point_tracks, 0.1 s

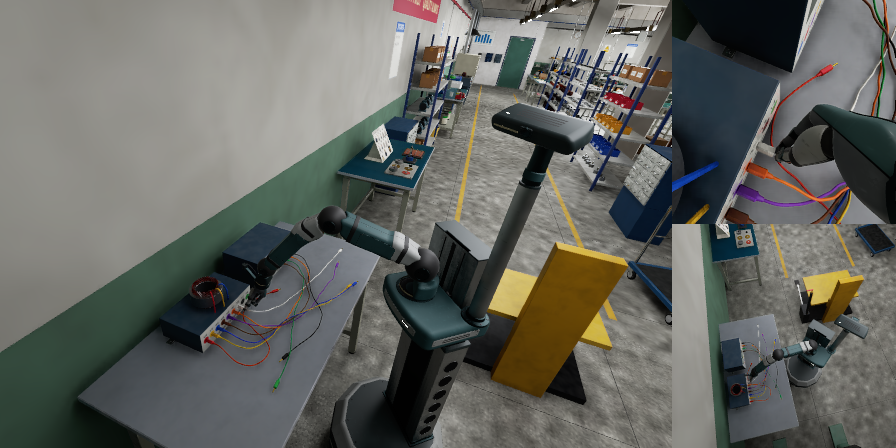R -378 349 1414, -64 77 -3, 29 27 92, 0, tips 11 47 124, 16 53 126, 6 44 68. Base. Camera 1108, 8 -86 -51
0: (263.4, 283.9, 1.417)
1: (243.8, 305.9, 1.405)
2: (246.3, 306.1, 1.423)
3: (0.011, 0.047, 0.124)
4: (0.016, 0.053, 0.126)
5: (0.006, 0.044, 0.068)
base: (0.000, 0.000, 0.000)

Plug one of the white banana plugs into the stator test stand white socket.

0: (262.5, 283.9, 1.417)
1: (242.6, 305.6, 1.404)
2: (245.1, 305.8, 1.423)
3: (0.015, 0.046, 0.122)
4: (0.017, 0.047, 0.122)
5: (0.006, 0.044, 0.070)
